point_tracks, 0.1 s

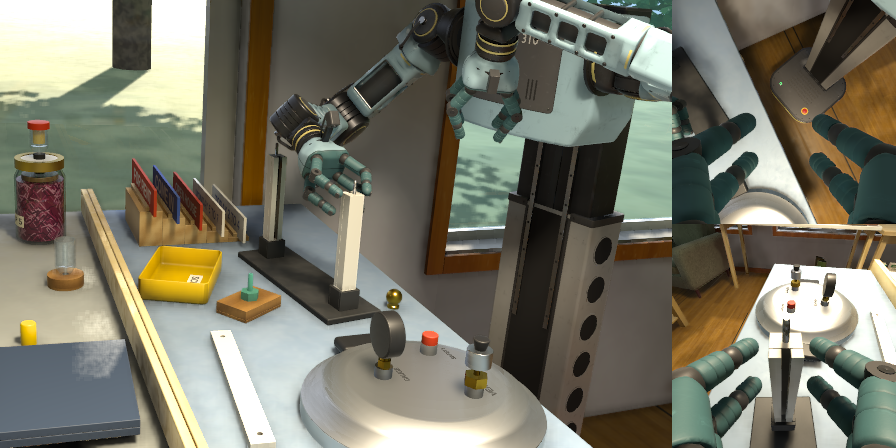R 19 -41 1337, 42 67 -61, -85 7 -52, 39, tips 19 -27 131, 19 28 131, -19 28 131, -19 -27 131. L 228 -156 1306, -6 74 67, 100 10 -2, 43, tips 18 30 131, 19 -30 131, -19 -30 131, -19 30 131. Base. Camera 556, 8 -95 -30
0: (316.5, 152.5, 1.410)
1: (361.8, 196.9, 1.352)
2: (331.2, 198.8, 1.321)
3: (0.019, -0.027, 0.131)
4: (0.019, 0.028, 0.131)
5: (-0.019, 0.028, 0.131)
6: (-0.019, -0.027, 0.131)
10: (492.1, 59.2, 1.225)
11: (498.1, 126.7, 1.305)
12: (458.4, 123.0, 1.307)
13: (0.018, 0.030, 0.131)
14: (0.019, -0.030, 0.131)
15: (-0.019, -0.030, 0.131)
16: (-0.019, 0.030, 0.131)
base: (0.000, 0.000, 0.000)

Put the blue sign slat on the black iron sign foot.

0: (312.6, 132.0, 1.417)
1: (358.1, 175.3, 1.359)
2: (326.6, 176.8, 1.328)
3: (0.019, -0.028, 0.130)
6: (-0.019, -0.029, 0.131)
10: (492.0, 59.2, 1.225)
11: (498.0, 126.7, 1.305)
12: (458.2, 123.0, 1.307)
16: (-0.019, 0.031, 0.131)
